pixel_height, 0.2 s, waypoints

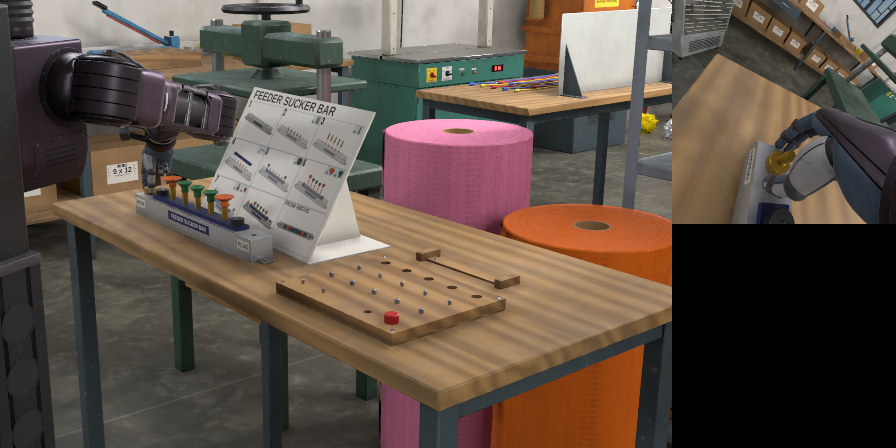R -399 491 2040, -8 100 -2, -27 0 96, 32, tips 13 17 104, 20 61 105, 5 62 105, -9 34 55, -18 33 50. Base. Camera 550, 0 27 96, 100 0 0

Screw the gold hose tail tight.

R149186059499500500491t499504500i500495500m500495500r500500500l501500499 B500500500
